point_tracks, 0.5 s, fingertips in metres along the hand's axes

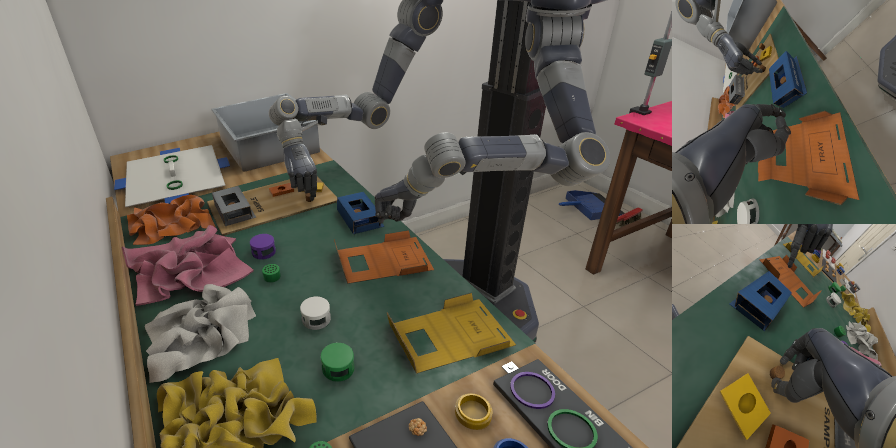R -76 -88 1342, 7 83 55, 38 49 -78, 14, tips 15 27 124, 16 67 125, 6 44 74, -10 40 66, -21 39 59. L 135 14 1094, -11 92 37, 59 36 -72, 0, tips 33 -78 95, 29 -110 122, 5 -40 64, -10 -37 59, -22 -38 54. Base. Camera 1523, -6 -83 -56
0: (303.9, 153.0, 1.275)
1: (306.3, 189.1, 1.355)
2: (310.3, 194.4, 1.329)
3 thumb: (0.015, 0.027, 0.124)
4 index: (0.016, 0.067, 0.125)
5 middle: (0.006, 0.044, 0.074)
6 ring: (-0.010, 0.040, 0.066)
7 little: (-0.021, 0.039, 0.059)
10: (401.7, 179.2, 1.049)
11: (396.4, 230.7, 1.087)
12: (390.5, 227.5, 1.101)
13 thumb: (0.033, -0.078, 0.095)
14 index: (0.029, -0.110, 0.122)
15 middle: (0.005, -0.040, 0.064)
16 ring: (-0.010, -0.037, 0.059)
17 little: (-0.022, -0.038, 0.054)
base: (0.000, 0.000, 0.000)

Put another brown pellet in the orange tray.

0: (304.1, 154.5, 1.278)
1: (306.8, 191.0, 1.355)
2: (309.9, 195.2, 1.334)
3 thumb: (0.015, 0.030, 0.123)
4 index: (0.016, 0.064, 0.126)
5 middle: (0.006, 0.044, 0.075)
6 ring: (-0.011, 0.040, 0.066)
7 little: (-0.021, 0.040, 0.060)
10: (401.6, 179.3, 1.049)
11: (396.4, 230.8, 1.087)
12: (390.4, 227.6, 1.101)
13 thumb: (0.033, -0.078, 0.094)
14 index: (0.029, -0.109, 0.122)
15 middle: (0.005, -0.041, 0.064)
16 ring: (-0.010, -0.038, 0.059)
